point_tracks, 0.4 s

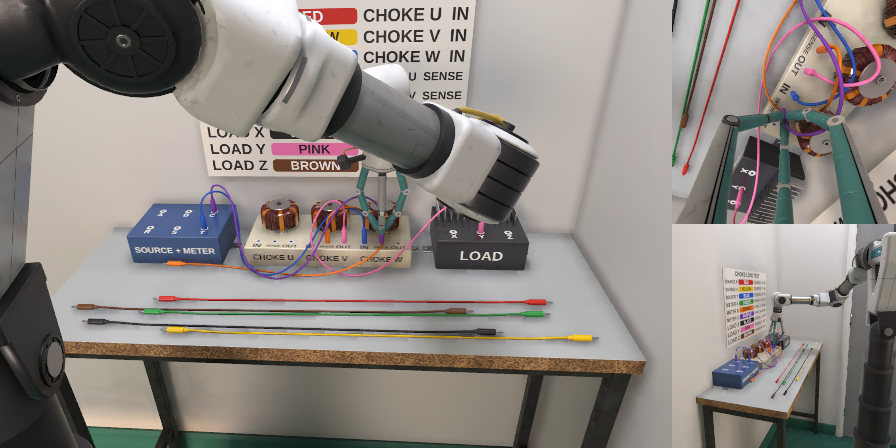R 94 6 1054, 4 82 57, 8 -57 82, 3, tips 0 -7 200, 7 5 199, -7 5 200. Base. Camera 616, -3 -87 -50
0: (381.2, 174.5, 0.986)
1: (380.6, 229.1, 1.044)
2: (380.7, 222.5, 1.063)
3: (0.000, -0.007, 0.200)
4: (0.007, 0.005, 0.199)
5: (-0.007, 0.005, 0.200)
base: (0.000, 0.000, 0.000)

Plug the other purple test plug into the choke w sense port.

0: (381.1, 182.0, 0.993)
1: (380.3, 235.8, 1.051)
2: (380.4, 230.2, 1.068)
3: (0.000, -0.002, 0.199)
4: (0.000, -0.003, 0.198)
5: (0.001, -0.001, 0.199)
